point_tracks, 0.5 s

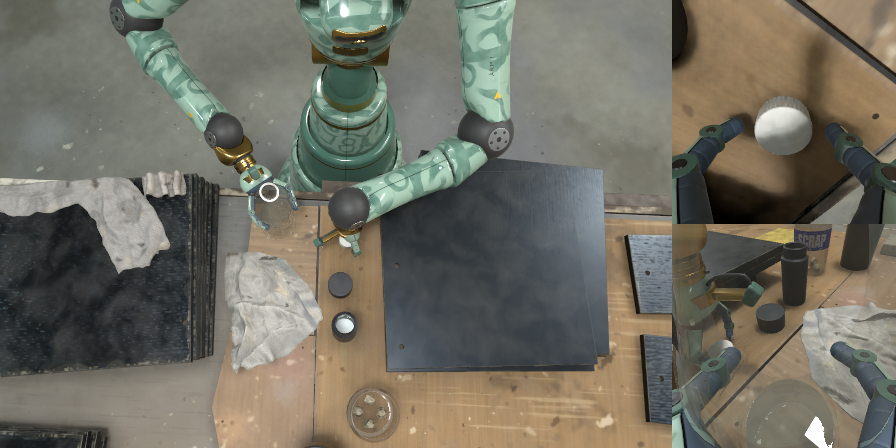R -98 -15 920, 56 83 7, -80 56 -20, 51, tips 0 -30 96, 0 31 96. L 21 28 998, 0 30 95, -46 -85 27, 46, tips 0 29 97, 0 -28 97. Camera 978, 0 -30 -95
0: (240.0, 157.1, 0.912)
1: (295.8, 203.2, 0.927)
2: (262.4, 225.8, 0.913)
3: (0.000, -0.030, 0.096)
4: (0.000, 0.031, 0.096)
10: (347.4, 217.9, 0.884)
11: (338.2, 222.8, 1.007)
12: (354.3, 252.6, 0.989)
13: (0.000, 0.029, 0.097)
14: (0.000, -0.028, 0.097)

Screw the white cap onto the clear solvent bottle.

0: (240.3, 157.8, 0.914)
1: (292.5, 206.1, 0.928)
2: (266.2, 223.9, 0.917)
3: (0.000, -0.013, 0.094)
4: (0.000, 0.010, 0.094)
10: (347.4, 218.0, 0.885)
11: (339.1, 224.5, 1.008)
12: (353.5, 251.1, 0.992)
13: (0.000, 0.024, 0.097)
14: (0.000, -0.025, 0.097)
